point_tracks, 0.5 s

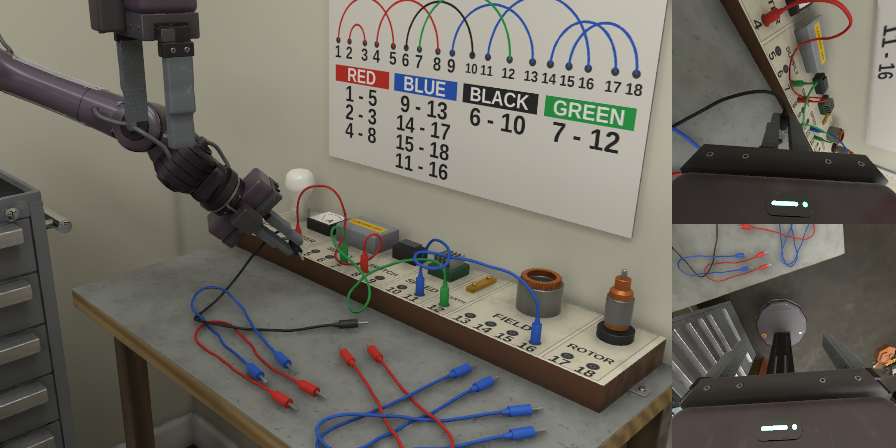R -157 -91 642, 0 94 34, 52 29 -80, 110. L -70 28 1125, 68 54 49, 70 -67 -24, 12. Base. Camera 512, 0 -94 -34
0: (144.4, -25.6, 0.601)
1: (133.6, 106.7, 0.694)
2: (182.2, 133.1, 0.590)
10: (230.7, 197.8, 1.066)
11: (296.5, 234.4, 1.122)
12: (282.4, 248.0, 1.129)
base: (0.000, 0.000, 0.000)

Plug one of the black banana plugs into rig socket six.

10: (228.6, 193.5, 1.102)
11: (297.8, 219.4, 1.154)
12: (291.4, 220.0, 1.171)
